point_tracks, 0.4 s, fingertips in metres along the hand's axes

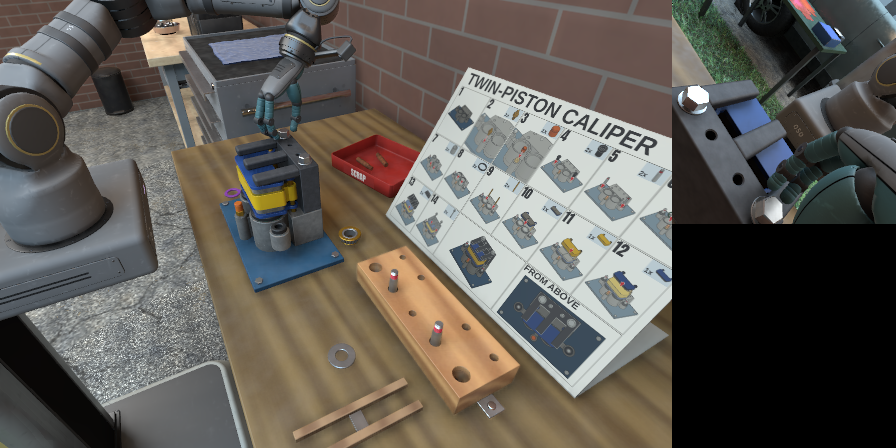R -93 -169 671, 3 79 62, -76 42 -50, 29, tips 13 18 105, 20 60 105, 5 60 105. Base. Camera 457, -3 -79 -62
0: (273.9, 56.8, 0.597)
1: (293.8, 124.3, 0.683)
2: (270.8, 132.3, 0.659)
3 thumb: (0.013, 0.018, 0.105)
4 index: (0.020, 0.060, 0.105)
5 middle: (0.005, 0.060, 0.105)
base: (0.000, 0.000, 0.000)

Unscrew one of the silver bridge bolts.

0: (274.0, 56.9, 0.597)
1: (291.0, 125.3, 0.680)
2: (273.8, 131.4, 0.662)
3 thumb: (0.013, 0.025, 0.105)
4 index: (0.020, 0.052, 0.106)
5 middle: (0.005, 0.053, 0.105)
